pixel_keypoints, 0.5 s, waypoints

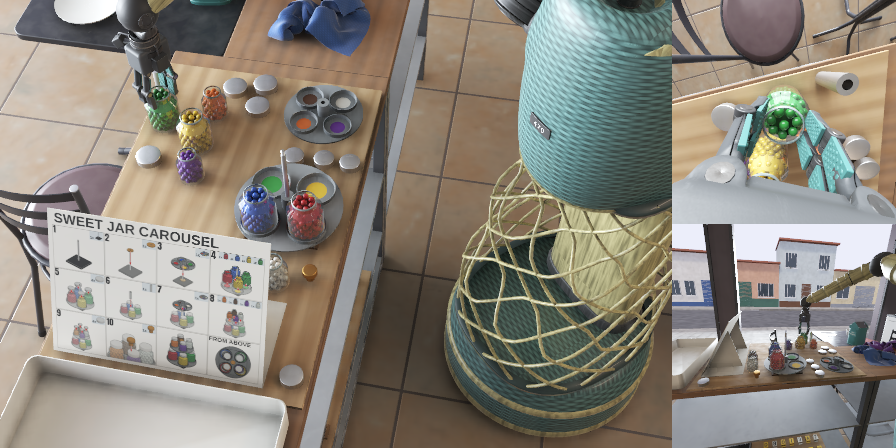R -401 -299 2081, 3 60 80, 67 -60 43, 49. Base. Camera 2388, -3 -60 -80

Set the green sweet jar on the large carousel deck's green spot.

R308215479310287481328268478 B500500500
